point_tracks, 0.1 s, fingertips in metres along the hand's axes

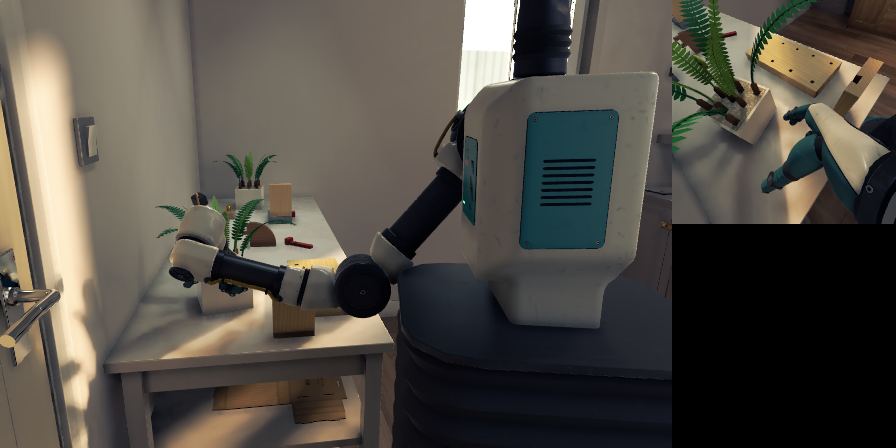R -268 135 1015, -53 63 57, 80 13 59, 96, tips 15 -12 123, 24 106 124, 6 106 125, -10 40 66, -22 39 60. Base. Camera 1269, 1 -97 -26
0: (235.9, 251.5, 0.947)
1: (188.3, 282.5, 0.981)
2: (238.2, 285.1, 1.049)
3 thumb: (0.015, -0.012, 0.123)
4 index: (0.024, 0.106, 0.124)
5 middle: (0.006, 0.106, 0.125)
6 ring: (-0.010, 0.040, 0.066)
7 little: (-0.022, 0.039, 0.060)
base: (0.000, 0.000, 0.000)

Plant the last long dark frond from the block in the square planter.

0: (236.2, 252.0, 0.946)
1: (188.0, 283.0, 0.978)
2: (237.7, 285.8, 1.048)
7 little: (-0.021, 0.039, 0.060)
